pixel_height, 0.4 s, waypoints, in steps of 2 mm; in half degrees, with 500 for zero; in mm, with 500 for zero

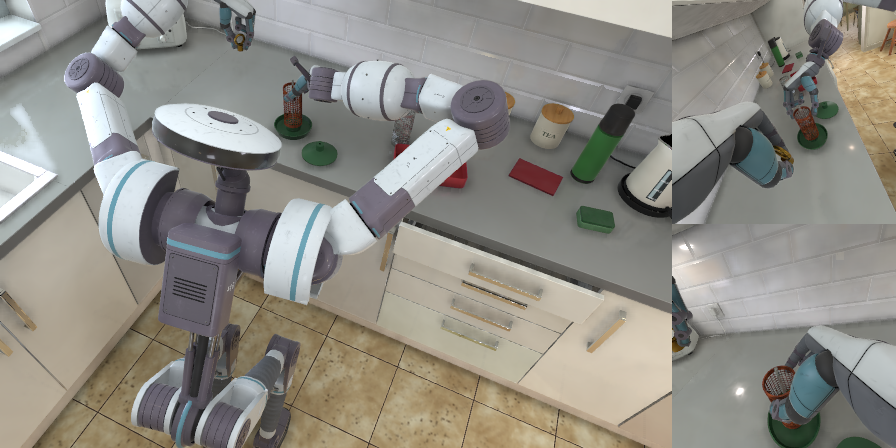R -76 892 1295, -60 73 33, 48 0 88, 34, tips 21 20 153, 21 95 155, 9 54 86. L -252 794 1390, 0 99 -11, -100 0 5, 2, tips 22 -43 153, 24 -75 155, 9 -56 78. Camera 1958, 5 76 64, 100 -6 0

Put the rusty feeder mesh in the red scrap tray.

R294065578500500500485t501518497i502481497m500500494 L239042582500500500498t502484495i503518494m500500500
